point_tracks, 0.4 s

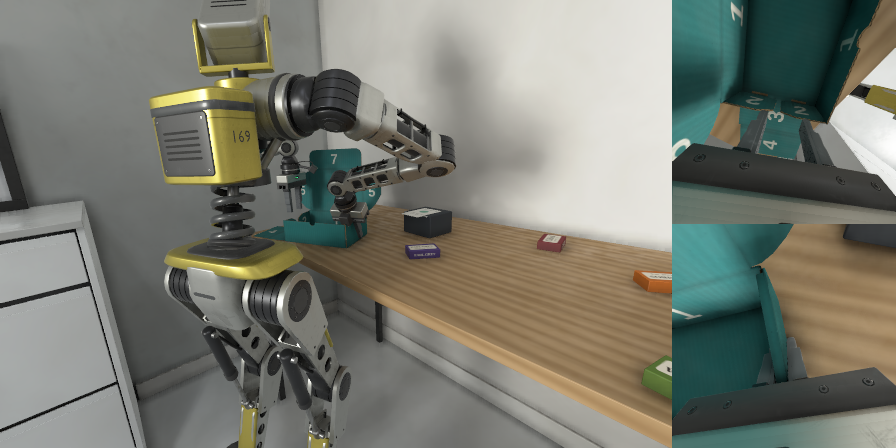R 71 32 1061, 29 72 63, 87 7 -48, 10. L -148 -60 1137, 7 97 25, -49 25 -84, 45. Base. Camera 326, -6 -97 -25
0: (346.6, 205.3, 0.986)
1: (352.1, 232.1, 1.068)
2: (360.2, 232.8, 1.054)
10: (290.1, 172.5, 1.107)
11: (288.0, 208.1, 1.110)
12: (298.9, 204.3, 1.164)
base: (0.000, 0.000, 0.000)

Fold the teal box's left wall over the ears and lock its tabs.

0: (347.3, 209.8, 0.988)
1: (353.2, 235.8, 1.072)
2: (361.0, 236.5, 1.058)
10: (282.1, 167.7, 1.124)
11: (285.0, 202.3, 1.130)
12: (286.2, 199.9, 1.177)
